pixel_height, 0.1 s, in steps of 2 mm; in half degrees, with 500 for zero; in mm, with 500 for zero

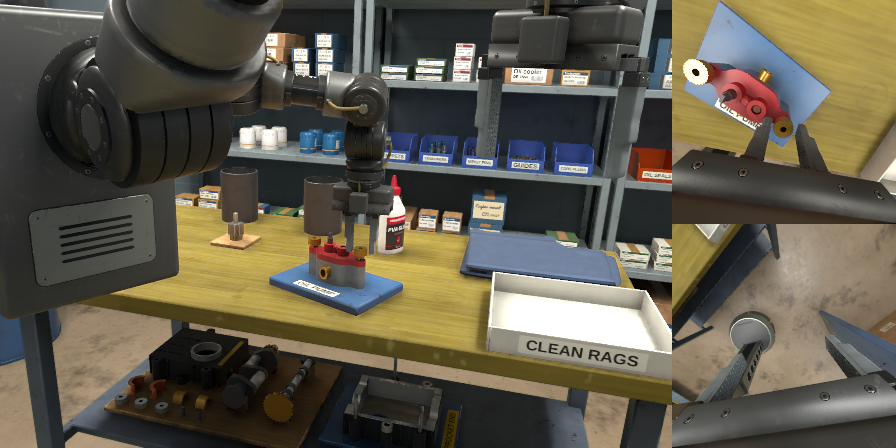R 191 75 502, 0 100 0, 71 0 -71, 110. L 59 346 1045, 0 100 0, 96 0 -27, 34. Camera 1422, 1 28 96, 100 -3 0

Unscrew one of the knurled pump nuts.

R546153674 L360244539500501500507
